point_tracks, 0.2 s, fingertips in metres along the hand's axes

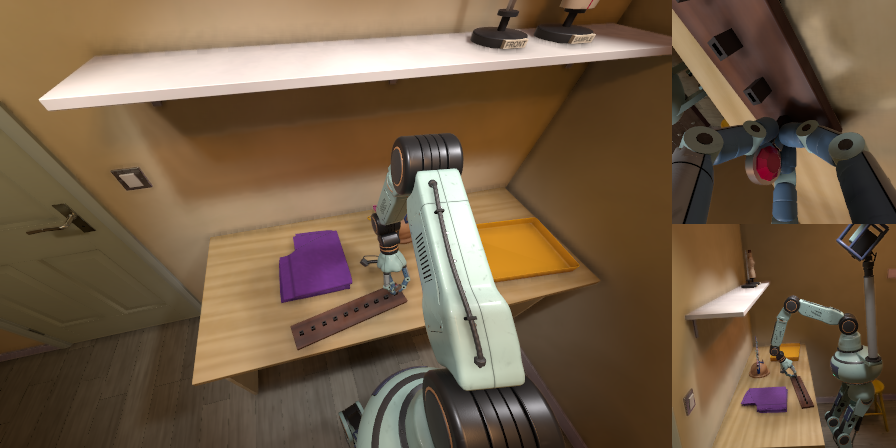R 205 224 858, 20 92 34, 63 -39 67, 5, tips 0 -14 146, 4 2 144, -10 7 145. Base. Camera 834, 0 -66 -76
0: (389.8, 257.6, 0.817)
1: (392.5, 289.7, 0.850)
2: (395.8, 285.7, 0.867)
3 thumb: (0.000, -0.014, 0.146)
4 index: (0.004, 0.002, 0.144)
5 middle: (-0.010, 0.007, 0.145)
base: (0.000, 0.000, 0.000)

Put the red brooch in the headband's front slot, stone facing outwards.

0: (390.4, 255.6, 0.808)
1: (393.4, 287.8, 0.843)
2: (396.1, 284.5, 0.856)
3 thumb: (0.000, -0.007, 0.143)
4 index: (-0.002, -0.002, 0.140)
5 middle: (-0.003, 0.001, 0.141)
